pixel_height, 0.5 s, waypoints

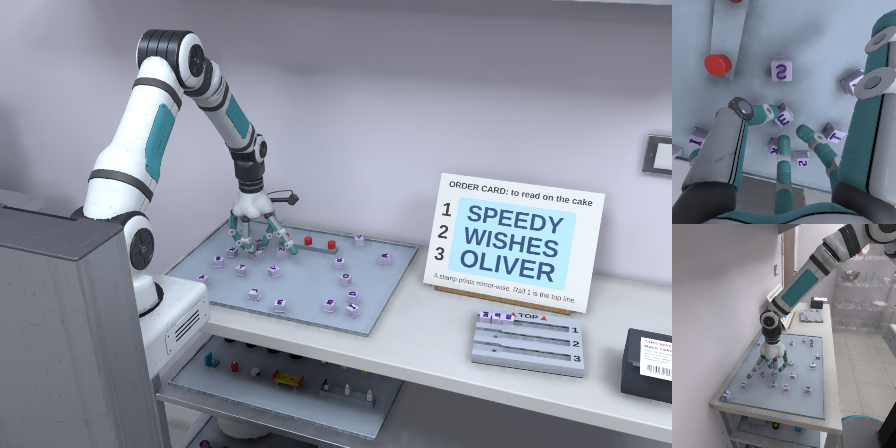R -213 817 1525, 0 100 0, -79 0 -62, 32, tips 0 -24 146, 113 -37 129, 14 20 146, -14 19 146, -110 -36 132. Base. Camera 860, -1 45 89, 100 2 0

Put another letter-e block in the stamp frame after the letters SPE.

R256251022501500500497t500501500i500501500m500500501r501498500l497499497 B500500500
